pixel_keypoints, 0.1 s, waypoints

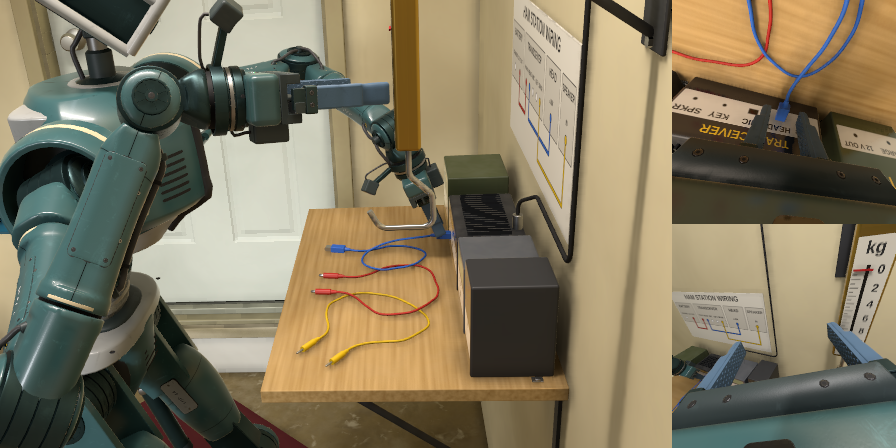R 21 -137 773, 96 -11 27, 29 21 -93, 110. L 193 2 1424, 44 82 36, 2 -41 91, 35. Base. Camera 655, -6 -91 -40

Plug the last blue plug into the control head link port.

R405312500 L555411484563478500583489508 B500500500
